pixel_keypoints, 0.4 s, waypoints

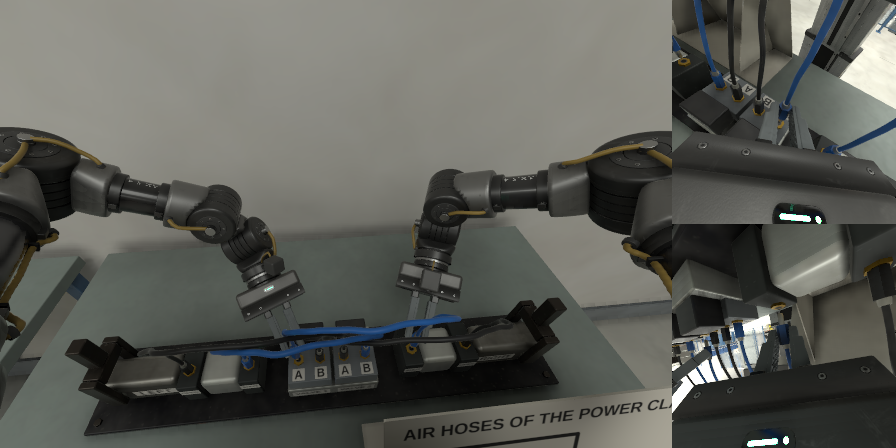R 147 200 498, -28 93 -24, 94 23 -24, 16. L -76 214 480, 44 88 -19, -86 36 -35, 16. Base. Camera 618, 0 -72 -70

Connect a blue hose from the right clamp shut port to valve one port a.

R590574522572664520583670528 L431595521453690529462681517 B500500500
